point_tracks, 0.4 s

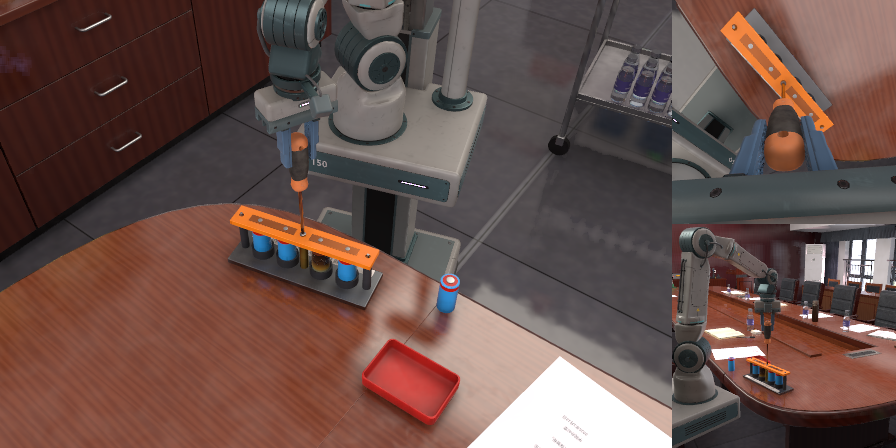R -57 -107 1030, -1 70 71, -87 35 -36, 31. Camera 1682, 0 -71 -71
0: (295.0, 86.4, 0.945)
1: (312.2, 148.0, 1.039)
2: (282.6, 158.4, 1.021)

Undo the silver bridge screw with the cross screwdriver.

0: (293.9, 89.9, 0.944)
1: (298.2, 147.8, 1.044)
2: (294.8, 165.2, 1.014)
